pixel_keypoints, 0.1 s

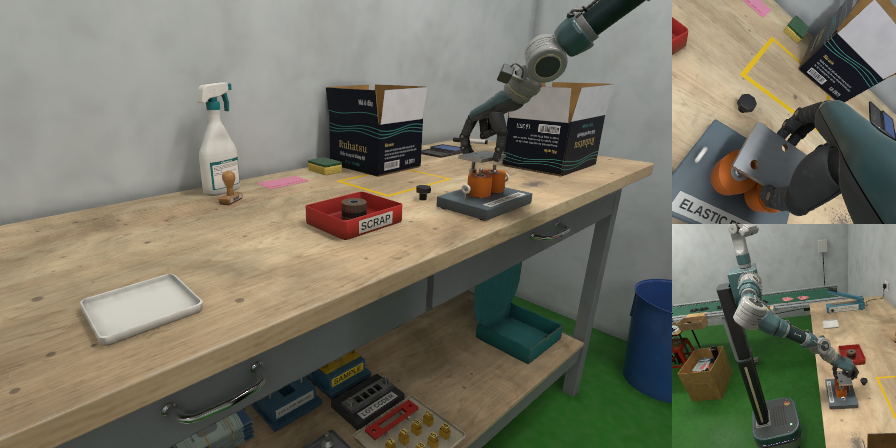R 324 -157 980, 1 94 34, -63 -25 73, 54, tips 15 12 124, 23 81 125, 6 81 125, -10 42 56, -22 42 51. Base. Camera 317, -2 -94 -35

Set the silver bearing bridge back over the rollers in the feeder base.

R650309499656397504633391494t501521497i499490499m500488498r500500500l501499500 B500500500
